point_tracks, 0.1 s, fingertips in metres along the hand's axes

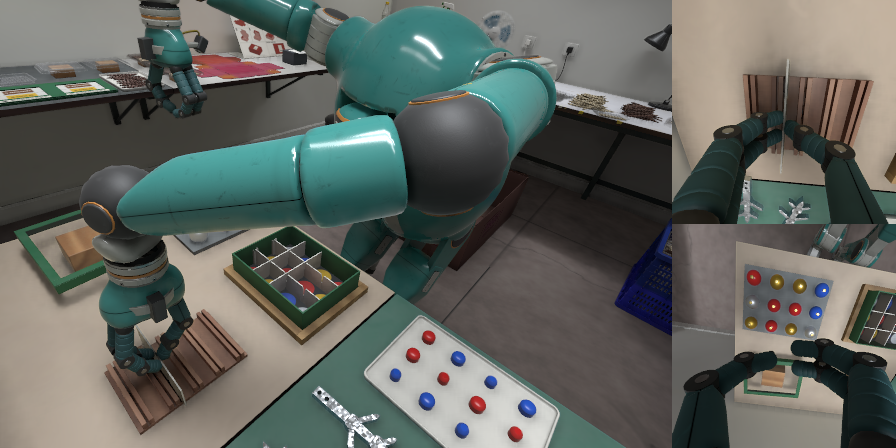R -301 -208 657, -10 81 58, 86 36 -36, 13, tips 0 -15 130, 12 15 130, -12 15 130. L -240 174 463, -14 83 53, 67 -31 67, 0, tips 0 8 146, 12 -7 146, -12 -8 146. Base. Camera 478, 10 -81 -58
0: (165.0, 43.6, 0.587)
1: (170.8, 111.6, 0.662)
2: (182.9, 115.8, 0.651)
3 thumb: (0.000, -0.015, 0.130)
4 index: (0.012, 0.015, 0.130)
5 middle: (-0.012, 0.015, 0.130)
10: (142.4, 287.0, 0.399)
11: (163.6, 348.4, 0.470)
12: (148.3, 356.9, 0.457)
13 thumb: (0.000, 0.008, 0.146)
14 index: (0.012, -0.007, 0.146)
15 middle: (-0.012, -0.008, 0.146)
base: (0.000, 0.000, 0.000)

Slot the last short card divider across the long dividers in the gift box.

0: (165.0, 43.5, 0.587)
1: (170.8, 111.5, 0.662)
2: (182.9, 115.8, 0.651)
10: (140.2, 280.1, 0.393)
11: (162.0, 343.5, 0.464)
12: (146.5, 351.9, 0.450)
13 thumb: (0.000, -0.004, 0.140)
14 index: (0.012, 0.001, 0.143)
15 middle: (-0.012, 0.000, 0.143)
